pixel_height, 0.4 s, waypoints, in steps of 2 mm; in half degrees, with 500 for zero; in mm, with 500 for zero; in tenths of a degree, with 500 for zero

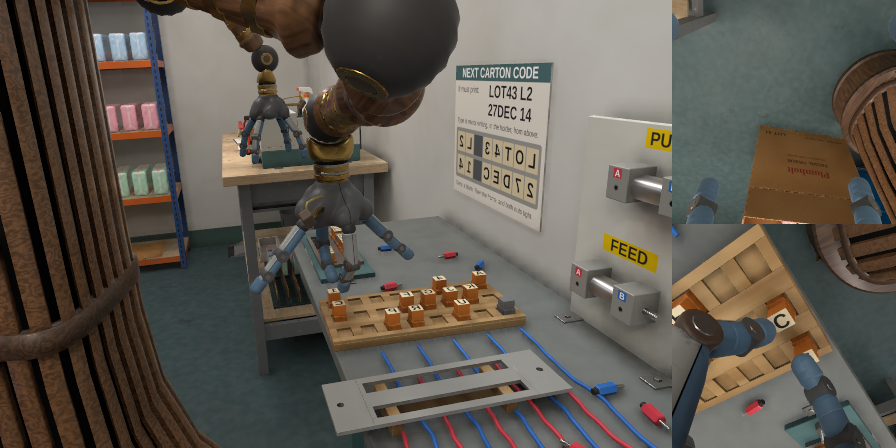R -15 358 832, 0 100 1, -41 0 91, 26, tips 0 -23 179, 146 0 158, 0 23 179, -146 0 158. L -213 248 1604, 0 100 0, 93 0 -37, 195, tips 0 110 179, 110 0 179, 0 -110 179, -110 0 179. Base. Camera 1271, -1 30 96, 100 5 0

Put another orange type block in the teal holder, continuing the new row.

R338288448499499501499i500500500m500501500r500500500 L272152511 B500500500
